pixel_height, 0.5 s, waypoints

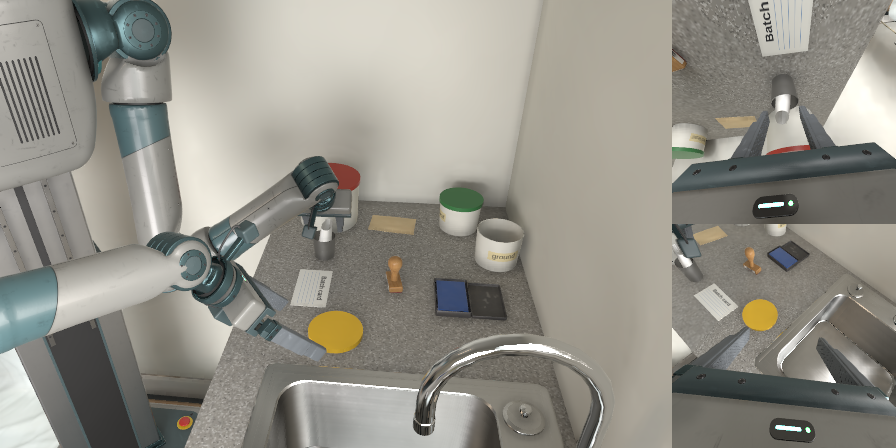R -72 610 654, 55 76 33, 51 0 -86, 126. L -32 661 1047, 5 79 62, -100 0 8, 57. Camera 748, -1 53 85, 100 1 0

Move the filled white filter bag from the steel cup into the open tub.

R296325138500500500500 L325226081499500500500
